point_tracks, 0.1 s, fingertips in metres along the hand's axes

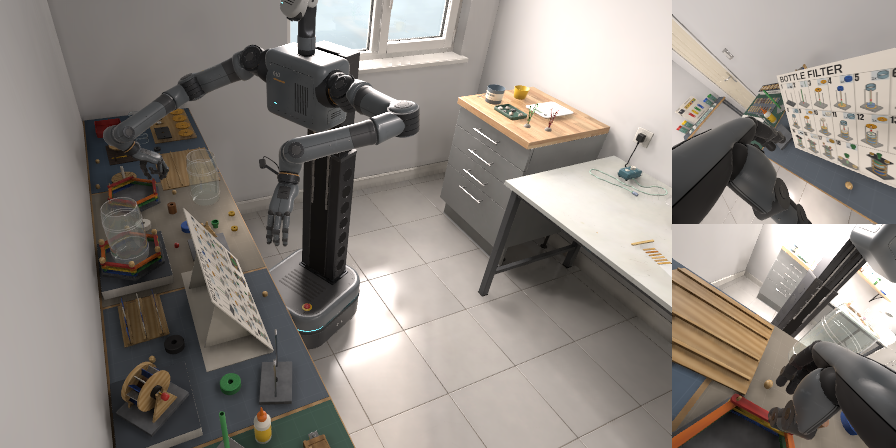R -724 -195 1915, -6 79 61, 96 -12 24, 28, tips 17 24 123, 26 69 125, 6 69 124, -13 40 66. L -169 12 1409, -5 79 61, 16 -59 79, 96, tips 17 13 122, 29 -106 123, 6 -107 125, -18 -107 121. Base. Camera 1143, 6 -79 -61
0: (148.9, 147.8, 1.841)
1: (147.9, 174.9, 1.909)
2: (160.6, 173.8, 1.920)
3 thumb: (0.017, 0.024, 0.123)
4 index: (0.026, 0.069, 0.125)
5 middle: (0.006, 0.069, 0.124)
6 ring: (-0.013, 0.040, 0.066)
10: (276.5, 193.2, 1.336)
11: (282.5, 215.7, 1.455)
12: (272.4, 239.3, 1.363)
13 thumb: (0.017, 0.013, 0.122)
14 index: (0.029, -0.106, 0.123)
15 middle: (0.006, -0.107, 0.125)
16 ring: (-0.018, -0.107, 0.121)
base: (0.000, 0.000, 0.000)

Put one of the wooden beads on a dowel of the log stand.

0: (152.8, 145.8, 1.842)
1: (152.3, 172.6, 1.913)
2: (164.8, 172.4, 1.918)
3 thumb: (0.017, 0.024, 0.124)
10: (276.5, 192.9, 1.336)
11: (282.5, 215.4, 1.454)
12: (272.4, 239.0, 1.363)
